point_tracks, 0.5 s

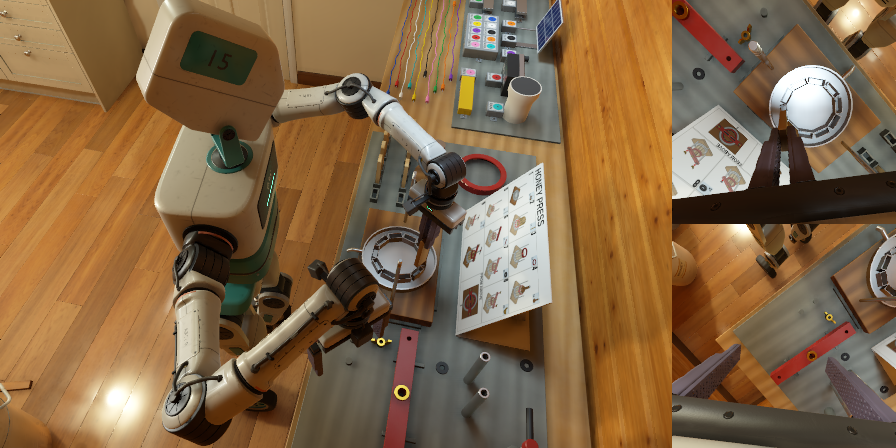R 24 240 886, 0 59 81, 84 -43 32, 128. L 224 42 1145, 0 58 81, -66 -61 43, 11. Base. Camera 1178, 0 -59 -81
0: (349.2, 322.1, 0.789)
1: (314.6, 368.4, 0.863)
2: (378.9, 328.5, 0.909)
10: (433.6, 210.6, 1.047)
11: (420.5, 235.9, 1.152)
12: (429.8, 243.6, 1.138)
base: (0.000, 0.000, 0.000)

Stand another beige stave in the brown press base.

0: (349.2, 322.1, 0.789)
1: (314.6, 368.4, 0.863)
2: (378.9, 328.4, 0.909)
10: (431.2, 218.8, 1.073)
11: (420.2, 244.1, 1.175)
12: (426.1, 249.1, 1.166)
